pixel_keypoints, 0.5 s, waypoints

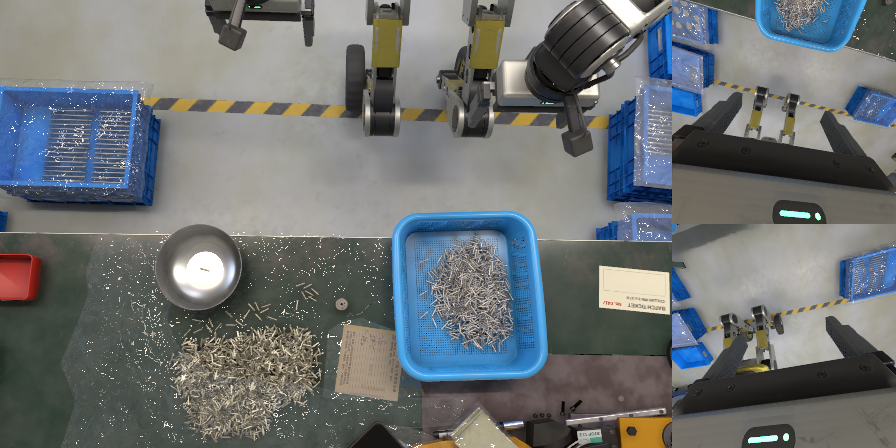R -100 -272 805, 0 21 98, -100 -3 1, 110. L 248 -144 762, 0 20 98, -100 -1 0, 110. Camera 1022, 0 -20 -98

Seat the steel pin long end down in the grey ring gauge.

R343154545405270509335223549 L713282500
